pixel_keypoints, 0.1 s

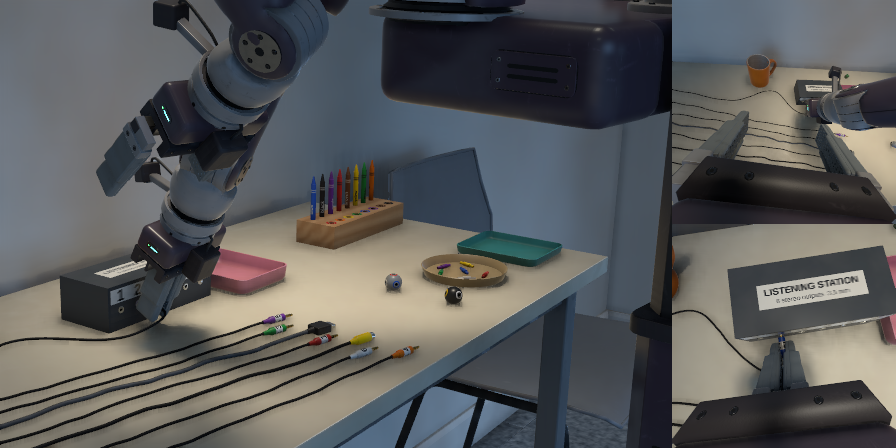R -213 94 1272, -39 75 54, 56 -27 78, 7. L -168 -51 1024, -55 46 70, 72 -16 68, 94. Camera 447, 2 -97 -25

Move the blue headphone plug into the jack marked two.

R345501502308618505320609500 L382316500371407500271430500
